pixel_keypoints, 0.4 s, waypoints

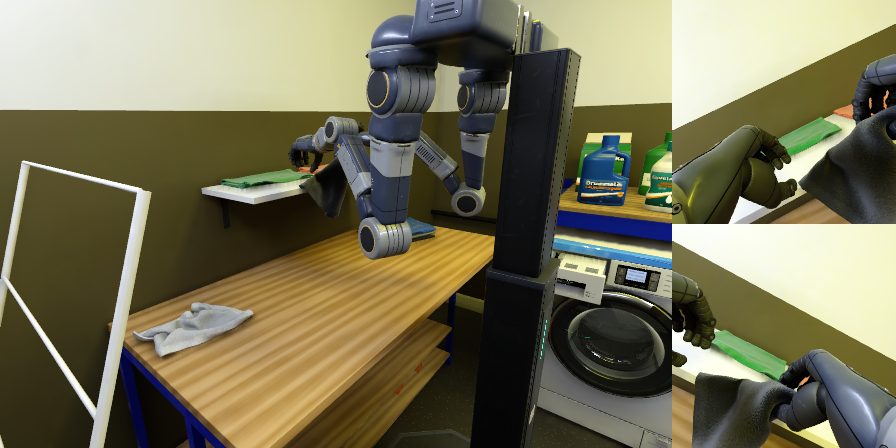R 16 -217 1211, -52 75 41, -64 -66 40, 15, tips 15 31 125, 21 60 126, 4 61 126, -13 55 122, -28 56 109. L -85 -182 1101, -18 64 75, 64 66 -41, 21, tips 15 -29 125, 21 -65 125, 4 -65 125, -12 -65 122, -28 -67 109. Base. Camera 1354, -3 -96 -28

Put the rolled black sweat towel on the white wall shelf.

R523368503506415506502409501t500504499i500497499m500499500r500500500l500500500 L478374504475425506469415502t500500500m500500500r500500500l500500500 B500500500
